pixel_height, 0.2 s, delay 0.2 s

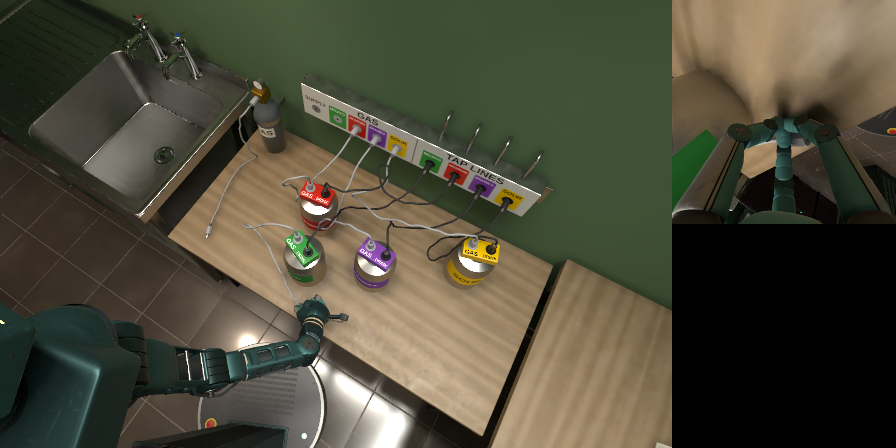R -119 1275 278, -23 87 44, -57 25 -78, 0, tips 0 -8 153, 7 4 153, -7 4 153. Base. Camera 1293, -2 91 41, 100 2 0

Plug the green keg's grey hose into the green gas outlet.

R307305046500500500500t500503498i494497497m506496497 B500500500
